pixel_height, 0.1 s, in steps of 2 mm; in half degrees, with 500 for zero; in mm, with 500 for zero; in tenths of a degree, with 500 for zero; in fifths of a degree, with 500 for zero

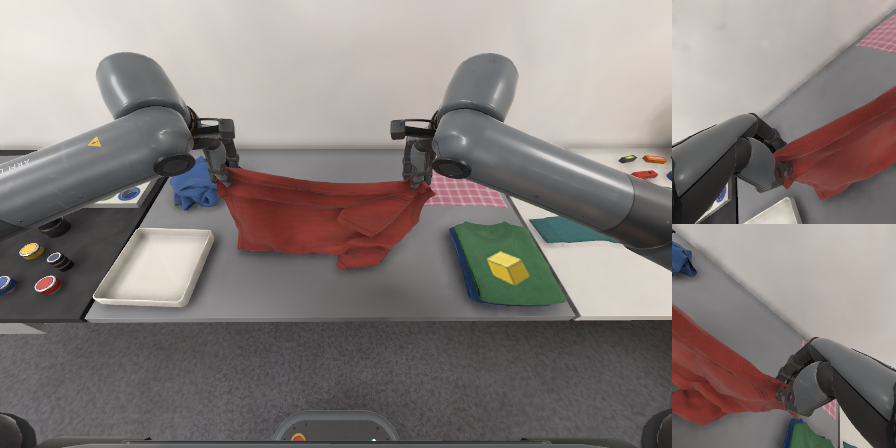R 151 352 403, 0 99 -11, 0 11 99, 0, tips 16 42 122, 25 59 126, 6 58 126, -13 52 121. L -211 349 406, 0 100 -9, 0 -9 -100, 0, tips 18 -43 121, 25 -59 124, 6 -58 124, -13 -53 121. Base. Head 0 50. Camera 1333, 0 77 64, 100 0 0

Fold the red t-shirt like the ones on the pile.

R409181482497500500500t505529485i498476489m500486493r500499499 L232180483497500500500t504474486i498519492m500510495r500500500 B500500500
